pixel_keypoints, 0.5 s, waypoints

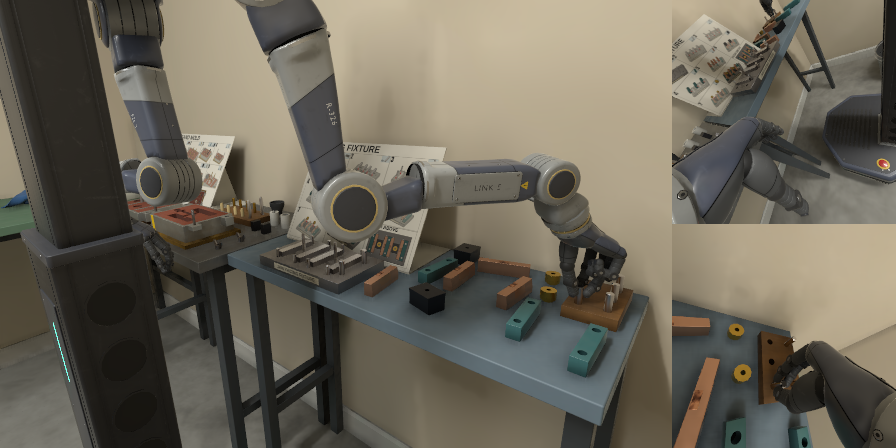R 422 112 703, 4 95 30, 96 -12 26, 4, tips 15 37 124, 24 55 125, 6 56 125, -10 40 61, -20 39 55. L -463 106 961, 4 95 30, -100 4 1, 96, tips 15 12 123, 21 -106 124, 4 -106 125, -13 -107 122, -28 -104 102. Base. Camera 1203, -4 -95 -30

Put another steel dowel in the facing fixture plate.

R752477491738578492746576490t501507498i499497499m500497499r500501497l500501498 L296493500
